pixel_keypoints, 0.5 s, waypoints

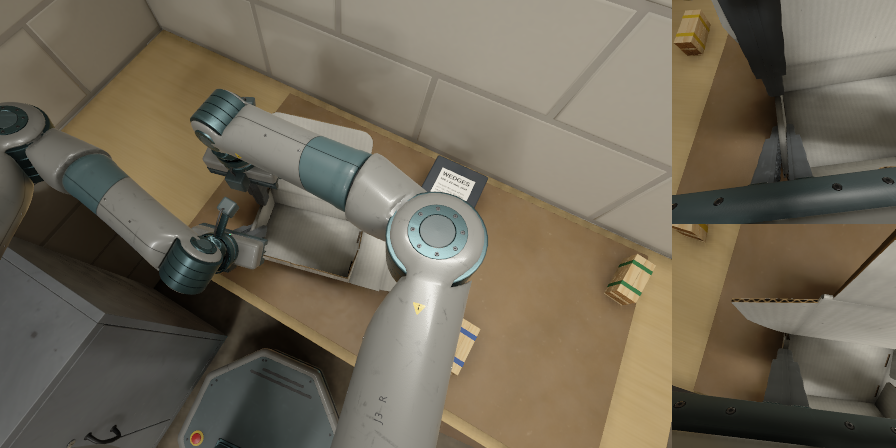R -158 -56 740, 2 35 94, 96 25 -11, 0. L -172 14 764, 16 -18 97, 96 25 -12, 9. Base. Camera 764, -1 -36 -93

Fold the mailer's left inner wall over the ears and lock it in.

R416429541424467535432470535 L398527506427511506418508505 B500500500
